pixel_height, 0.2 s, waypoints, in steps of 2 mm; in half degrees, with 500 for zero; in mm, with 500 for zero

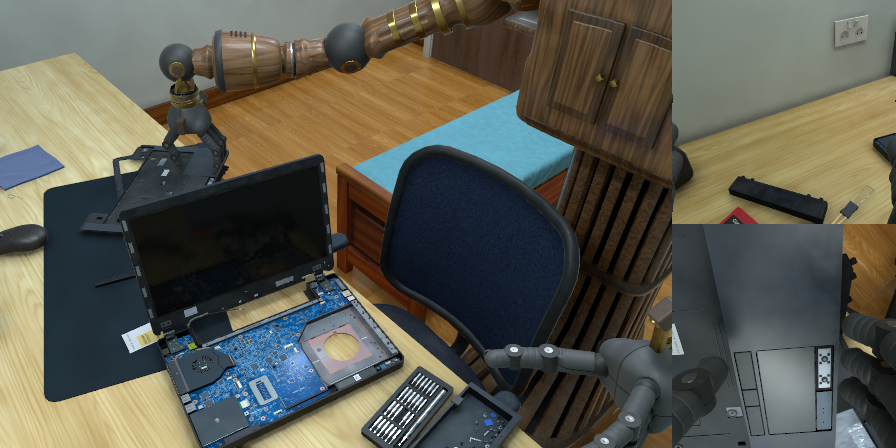R -311 713 1102, 1 100 -1, 99 -2 -10, 71, tips 0 -45 145, 23 43 147, 0 43 147, -23 43 147. L 192 473 309, -96 7 -26, -24 19 95, 126, tips 0 76 145, 23 -74 147, 0 -74 147, -23 -74 147. Camera 1513, 0 63 78, 100 0 0

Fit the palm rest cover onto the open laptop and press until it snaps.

R197162398500500500501t500500500i500500500m500500500r500500500 L539409520
